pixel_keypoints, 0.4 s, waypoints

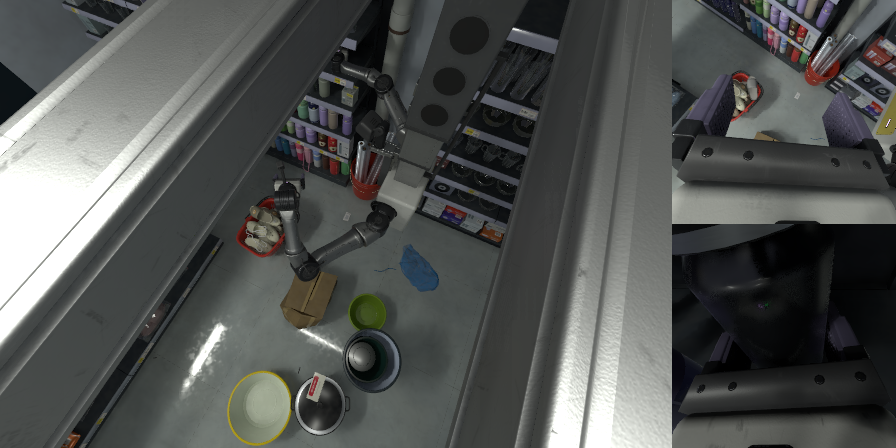R 34 -1062 1731, 15 -87 46, 99 14 -6, 70. L -186 -182 1165, -5 -56 82, 100 -2 5, 94. Base. Camera 2518, 0 -38 -92

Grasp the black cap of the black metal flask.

R502253500498235500511237500 L451452500 B500567500
